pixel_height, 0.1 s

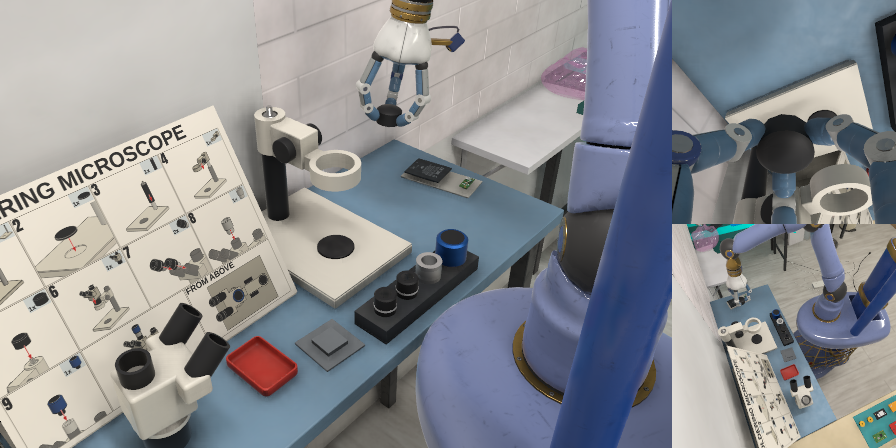R 72 476 949, -18 98 -7, -15 -9 -98, 32, tips 0 -24 146, 21 13 146, -21 12 145. Base. Camera 678, -1 59 81, 100 2 0

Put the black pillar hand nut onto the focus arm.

R360097227499496500485t500513495i483489492m515492494
